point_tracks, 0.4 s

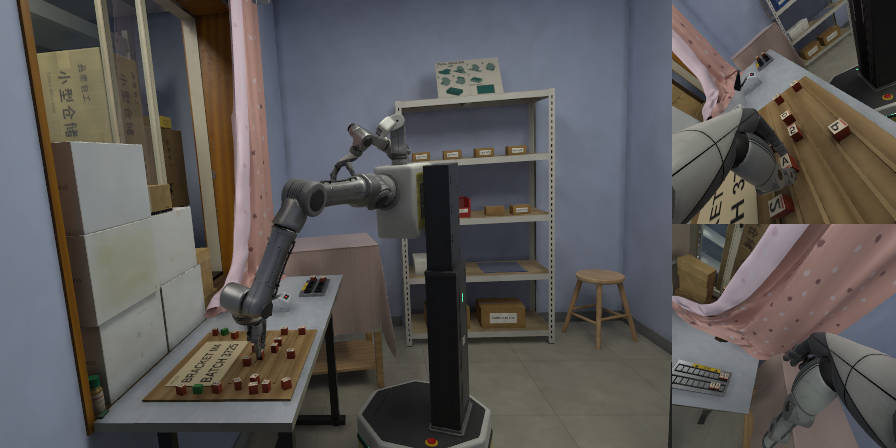R 40 -199 2146, 7 99 14, -90 0 43, 104, tips 9 -10 133, 25 112 135, 7 113 135, -11 113 131. L -233 389 1359, 7 99 15, -9 15 -98, 7, tips 16 -35 134, 17 -68 135, 7 -47 77, -11 -43 68. Base. Camera 598, -7 -99 -14
0: (341.6, 157.0, 2.129)
1: (355.1, 181.4, 2.120)
2: (331.8, 182.5, 2.173)
3: (0.009, -0.010, 0.133)
4: (0.025, 0.112, 0.135)
5: (0.007, 0.113, 0.135)
6: (-0.011, 0.113, 0.131)
10: (255.2, 312.4, 1.342)
11: (257.9, 351.8, 1.346)
12: (260.2, 348.0, 1.372)
13: (0.016, -0.035, 0.134)
14: (0.017, -0.068, 0.135)
15: (0.007, -0.047, 0.077)
16: (-0.011, -0.043, 0.068)
base: (0.000, 0.000, 0.000)

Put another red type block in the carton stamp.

0: (341.7, 157.0, 2.129)
1: (355.2, 181.4, 2.120)
2: (331.9, 182.5, 2.173)
10: (254.6, 303.9, 1.340)
11: (257.6, 342.9, 1.348)
12: (259.3, 340.1, 1.367)
13: (0.018, -0.054, 0.128)
14: (0.020, -0.050, 0.128)
15: (0.007, -0.047, 0.072)
16: (-0.011, -0.044, 0.063)
